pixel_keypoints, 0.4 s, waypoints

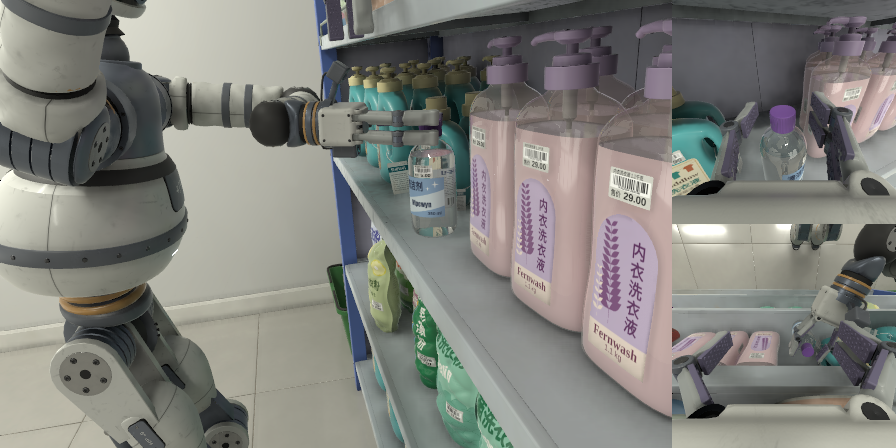R 22 -218 581, 10 94 32, -12 -31 94, 120. L 127 -138 684, 97 5 -26, -26 34 -91, 66. Camera 1111, -10 -94 -32

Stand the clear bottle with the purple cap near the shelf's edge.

R507097500 L462345527534361530547346526
